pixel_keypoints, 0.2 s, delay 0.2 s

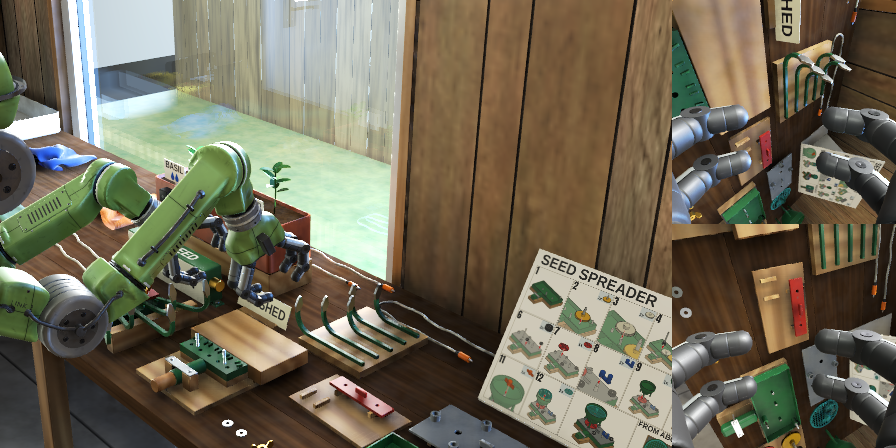R -96 104 1543, 31 74 60, 76 -57 31, 40, tips 18 -28 131, 18 28 131, -18 28 131, -18 -28 130. L -233 72 1751, 64 56 52, 57 -80 16, 48, tips 18 32 131, 18 -32 131, -18 -32 130, -18 32 130. Base. Camera 1798, 2 -92 -40

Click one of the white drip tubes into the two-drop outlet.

R417514499427610499458575500t500500500i500500500m500500500r500500500 L330502499387536499367575499t500499499i500500500m500500500r500500500 B506529500
